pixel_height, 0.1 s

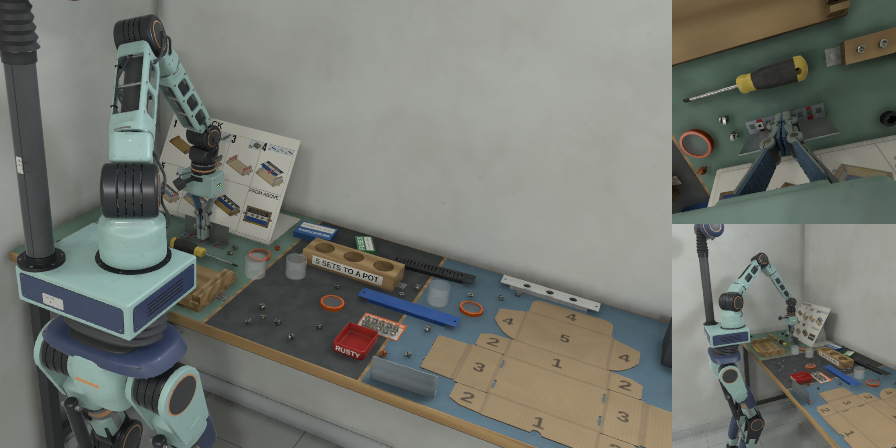R -280 932 1724, 0 100 -1, -92 1 40, 0. Base. Camera 962, 4 45 89, 100 -9 0

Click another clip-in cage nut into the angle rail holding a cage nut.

R202232026500500500501
